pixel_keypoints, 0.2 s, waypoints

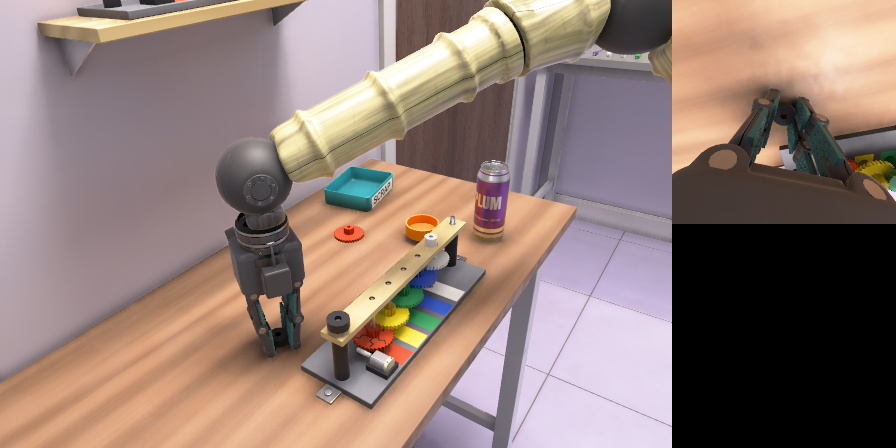R -79 146 691, 6 87 50, 92 -23 30, 22. Camera 488, -6 -86 -50

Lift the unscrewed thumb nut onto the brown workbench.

R431550503434662508449656498
